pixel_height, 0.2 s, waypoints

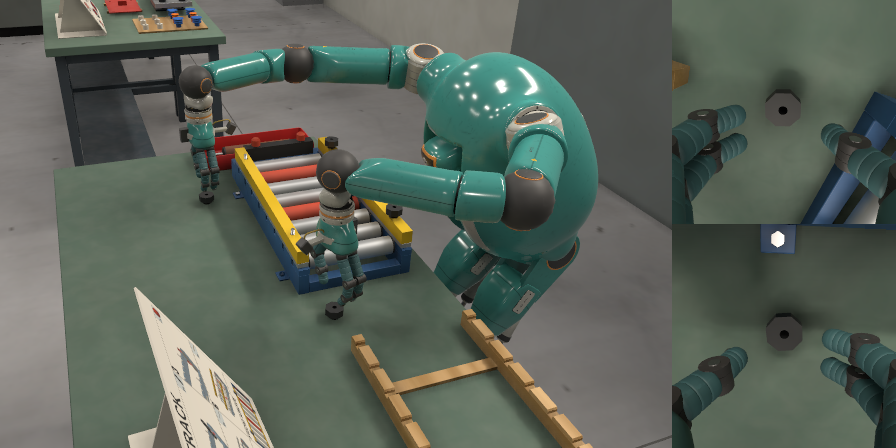R -288 729 1415, 1 100 1, 45 0 -89, 53, tips 0 -36 146, 12 35 147, -12 35 147. L 21 727 994, 1 100 0, -60 0 80, 54, tips 0 36 145, 12 -35 147, -12 -35 147. Base. Camera 796, 2 51 86, 100 -3 0

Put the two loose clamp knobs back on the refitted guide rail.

R203178064499498500501t500500500i500500500m500501500 L334288064499497500501t500501500i500500500m500500500 B500500500
